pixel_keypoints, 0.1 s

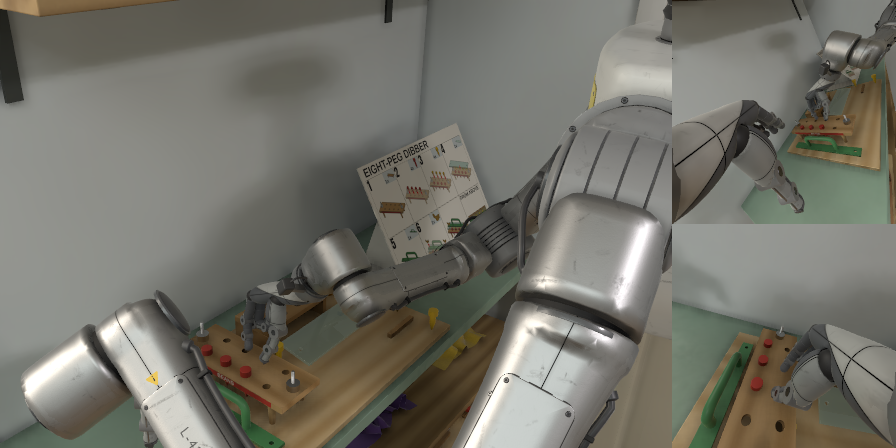R -131 206 1101, -26 94 23, -65 -34 68, 15, tips 15 29 134, 16 72 135, 7 49 71, -11 44 63. L -216 202 812, 4 69 73, 11 72 -69, 104, tips 9 10 133, 25 -112 135, 7 -113 135, -11 -113 131. Camera 759, 2 -90 -44

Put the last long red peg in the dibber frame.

R452561541443664538429649540t500499500i500501500m500500505r500499506 L300660501321814501328679501
